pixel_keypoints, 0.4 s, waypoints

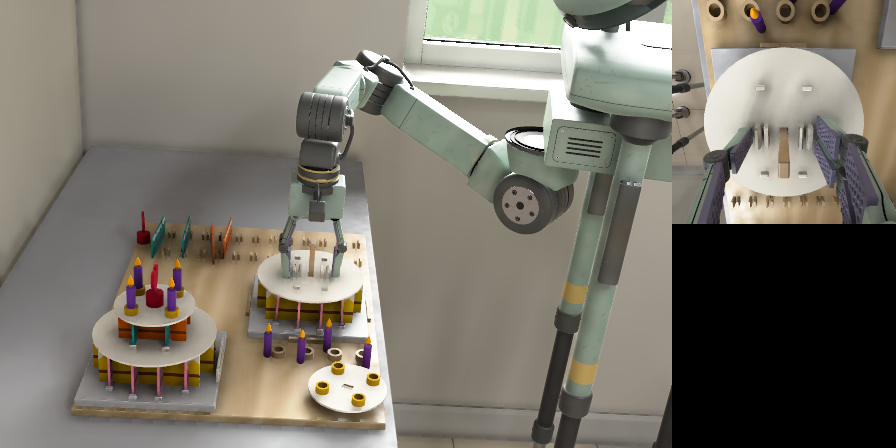R -39 64 1438, -8 90 43, -100 -6 -5, 66. Camera 1570, 7 -90 -43

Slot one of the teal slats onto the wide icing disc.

R480441495503547495447542495
